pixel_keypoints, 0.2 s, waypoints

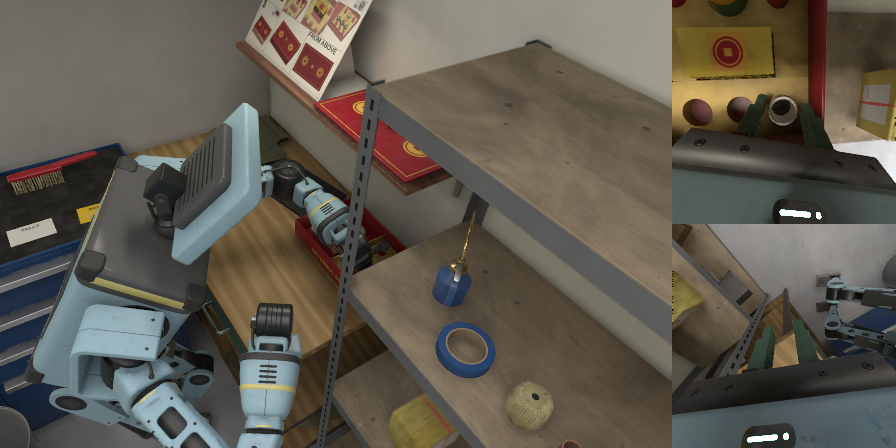R -141 346 1125, -8 73 68, -98 5 -18, 26. L 105 191 1457, 27 62 74, 34 66 -67, 46. Base. Camera 1182, 9 -73 -68

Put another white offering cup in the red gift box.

R438680500448721500428724500 L527548481540594482531570483 B500500500
